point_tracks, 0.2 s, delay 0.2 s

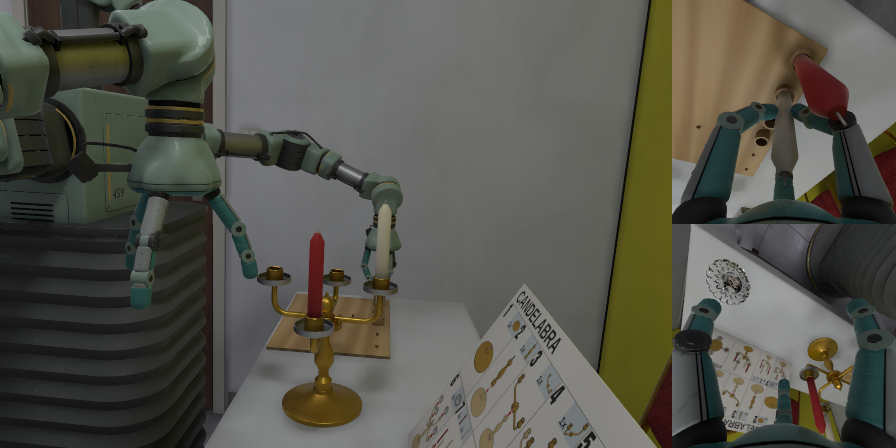R -176 54 554, -4 98 17, 10 -17 98, 142, tips 0 -82 147, 71 41 147, -71 41 147. L 119 154 1343, -5 98 17, 65 -10 75, 16, tips 0 17 146, 14 -8 146, -12 -7 146. Base. Camera 464, 4 -98 -17
0: (174.7, 162.5, 0.534)
1: (140.6, 294.0, 0.475)
2: (202.3, 254.8, 0.634)
3: (0.000, -0.082, 0.147)
4: (0.071, 0.041, 0.147)
5: (-0.071, 0.041, 0.147)
10: (382.4, 236.7, 1.323)
11: (383.5, 279.3, 1.357)
12: (375.6, 281.8, 1.330)
13: (0.000, 0.017, 0.146)
14: (0.014, -0.008, 0.146)
15: (-0.012, -0.007, 0.146)
base: (0.000, 0.000, 0.000)

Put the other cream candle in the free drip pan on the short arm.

0: (174.6, 162.4, 0.534)
1: (140.6, 294.0, 0.475)
2: (202.2, 254.7, 0.634)
10: (382.6, 231.4, 1.320)
11: (382.1, 274.8, 1.348)
12: (377.5, 276.2, 1.333)
13: (0.000, 0.008, 0.142)
14: (0.002, -0.001, 0.140)
15: (-0.002, -0.001, 0.140)
